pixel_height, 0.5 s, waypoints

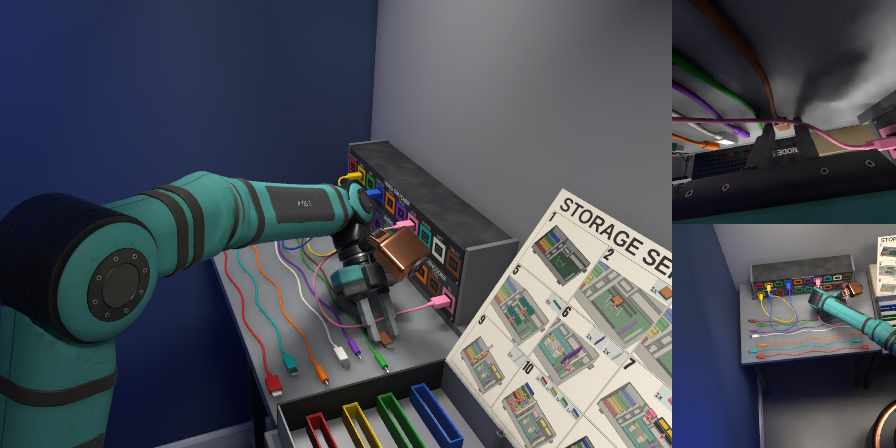R 95 625 758, 31 71 -63, 90 0 44, 27. Camera 641, 1 48 88, 100 -2 0

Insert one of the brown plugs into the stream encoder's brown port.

R384332017500495500473
